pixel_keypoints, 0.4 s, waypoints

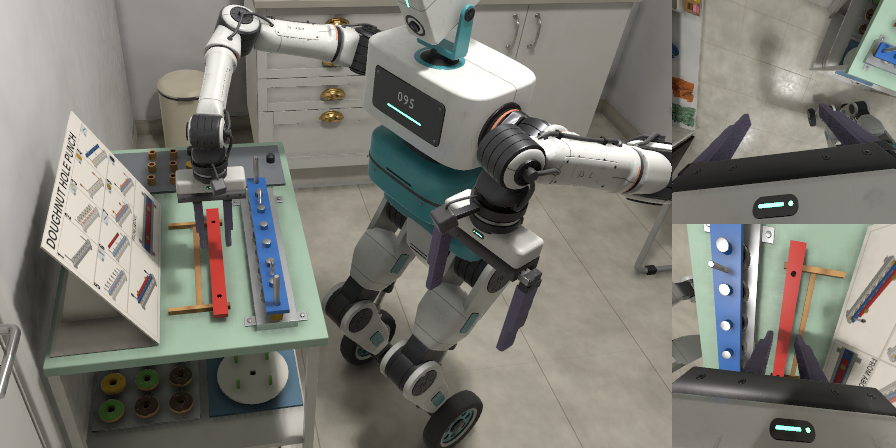R -248 32 1353, -6 77 63, -98 8 -18, 40. L 188 120 927, -6 77 64, -61 -54 59, 128. Base. Camera 972, 6 -77 -64

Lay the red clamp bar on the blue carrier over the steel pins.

R377481525394545523366549523 L648531500 B500500500
